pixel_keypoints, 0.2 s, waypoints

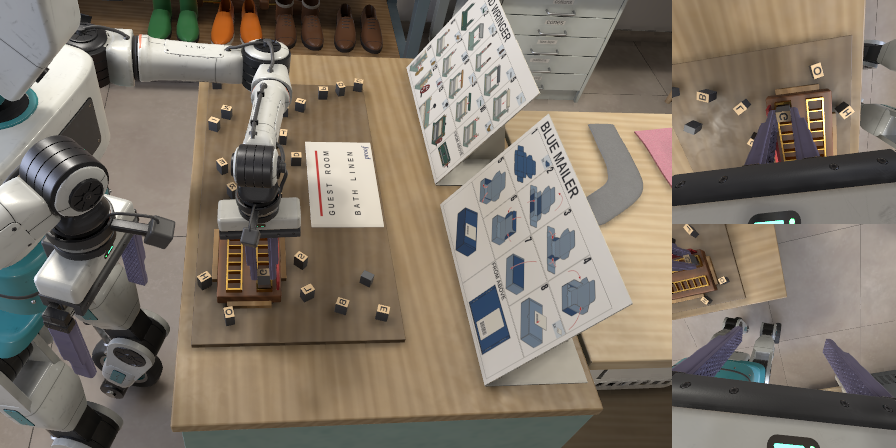R -280 119 800, -10 64 77, -25 73 -64, 128. L -129 83 1133, -5 65 76, -100 4 -9, 21. Base. Camera 1893, 10 -64 -76

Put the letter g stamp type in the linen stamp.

R258556500 L424510509417575508437573508 B500500500
